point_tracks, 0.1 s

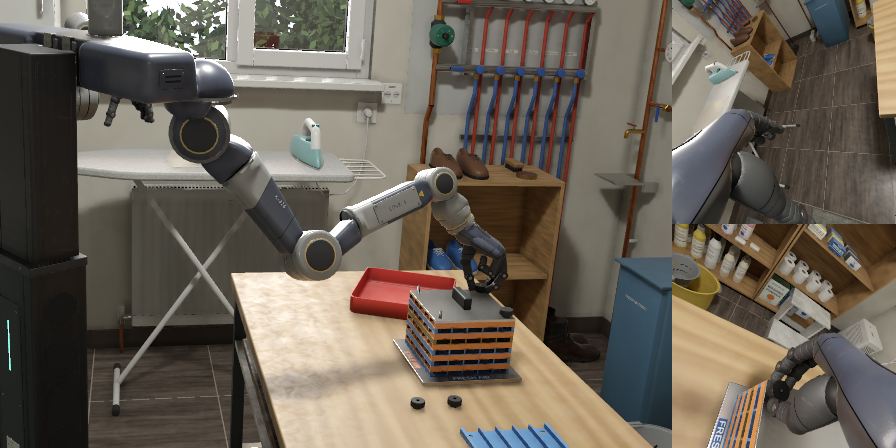R 295 124 1816, -6 96 28, 100 6 1, 16, tips 16 30 124, 26 61 125, 6 61 125, -10 43 56, -22 42 51. L -490 -248 2115, -6 96 28, -67 16 -72, 96, tips 15 12 123, 21 -106 124, 4 -106 125, -13 -107 122, -28 -104 102. Base. Camera 746, 6 -96 -28
0: (486.1, 227.6, 1.783)
1: (470.9, 283.5, 1.816)
2: (488.3, 284.5, 1.817)
3: (0.016, 0.030, 0.124)
4: (0.026, 0.061, 0.125)
5: (0.006, 0.061, 0.125)
6: (-0.010, 0.043, 0.056)
7: (-0.022, 0.042, 0.051)
10: (128.3, 67.6, 2.082)
11: (107.5, 120.5, 2.073)
12: (148.5, 116.7, 2.157)
13: (0.015, 0.012, 0.123)
14: (0.021, -0.106, 0.124)
15: (0.004, -0.106, 0.125)
16: (-0.013, -0.107, 0.122)
17: (-0.028, -0.104, 0.102)
base: (0.000, 0.000, 0.000)

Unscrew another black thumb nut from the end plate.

0: (486.4, 227.5, 1.783)
1: (475.0, 283.8, 1.814)
2: (484.9, 283.9, 1.818)
3: (0.014, 0.067, 0.106)
4: (0.021, 0.043, 0.118)
5: (0.005, 0.044, 0.117)
6: (-0.010, 0.043, 0.055)
10: (128.4, 67.6, 2.082)
11: (107.5, 120.6, 2.073)
12: (148.5, 116.7, 2.157)
